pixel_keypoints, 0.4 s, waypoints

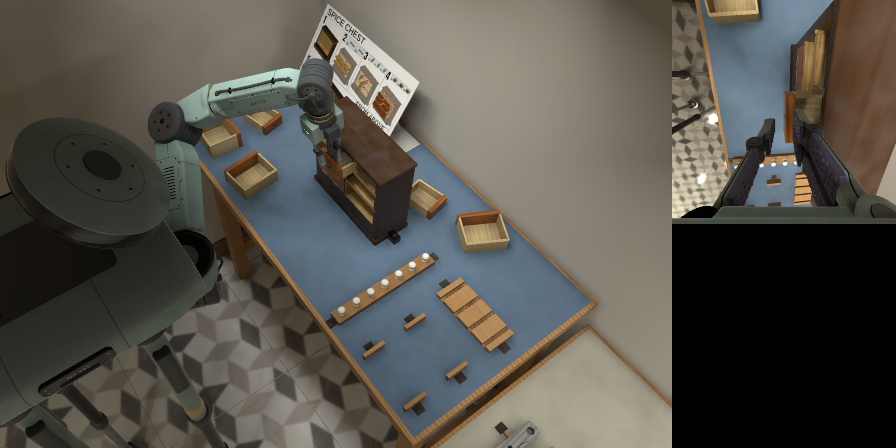R -20 -164 1438, 9 52 85, 81 -54 24, 22. Base. Camera 1339, 0 -58 -82

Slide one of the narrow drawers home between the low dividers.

R463382510476425515488408508 B500500500
